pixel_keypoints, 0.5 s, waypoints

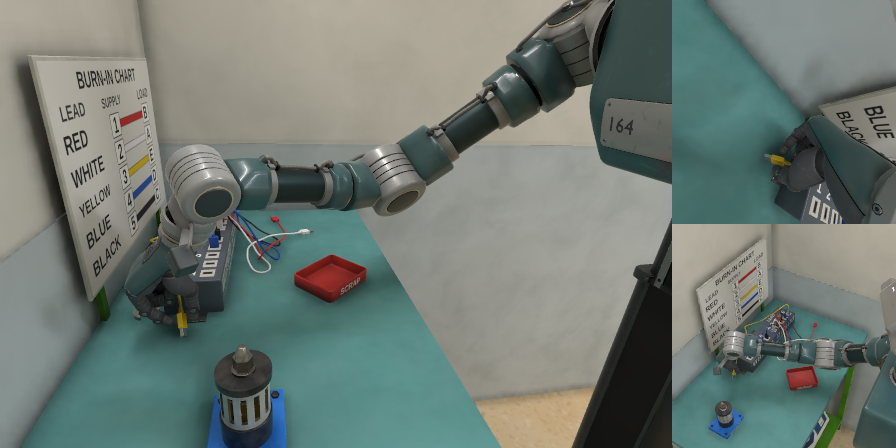R -228 134 553, 14 77 62, -98 21 -3, 8, tips 15 31 125, 16 64 125, 6 43 74, -10 40 66, -22 39 60. Base. Camera 1194, 4 -92 -39

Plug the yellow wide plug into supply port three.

R304547497350633497337638498t500509500i501491500m500501500l500500499 B500500500
